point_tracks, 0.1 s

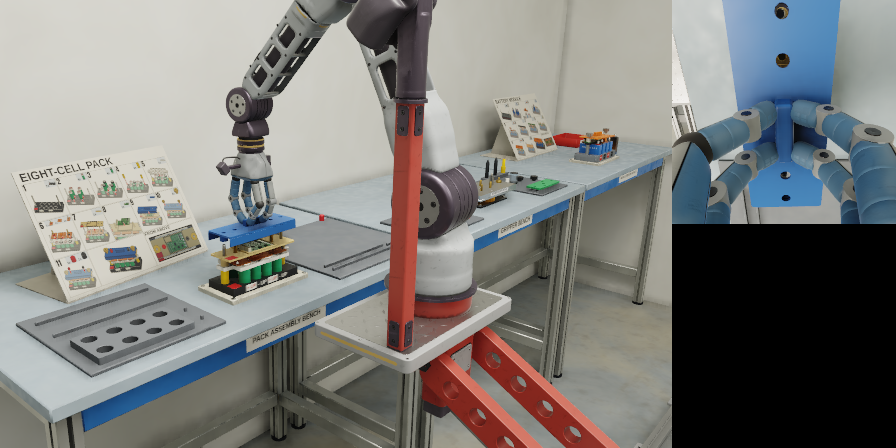R -186 -15 1469, -1 96 28, -75 -19 63, 8, tips 18 -11 146, 18 12 146, -18 12 146, -18 -12 146. Base. Camera 1430, 1 -96 -29
0: (250.4, 163.4, 1.435)
1: (256.2, 217.3, 1.461)
2: (247.8, 215.0, 1.478)
3: (0.018, -0.011, 0.146)
4: (0.018, 0.012, 0.146)
5: (-0.018, 0.012, 0.146)
6: (-0.018, -0.012, 0.146)
base: (0.000, 0.000, 0.000)

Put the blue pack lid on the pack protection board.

0: (250.2, 166.3, 1.435)
1: (255.0, 219.8, 1.463)
2: (249.0, 218.1, 1.476)
3: (0.018, 0.009, 0.136)
4: (0.018, -0.017, 0.129)
5: (-0.018, -0.019, 0.128)
6: (-0.018, 0.020, 0.128)
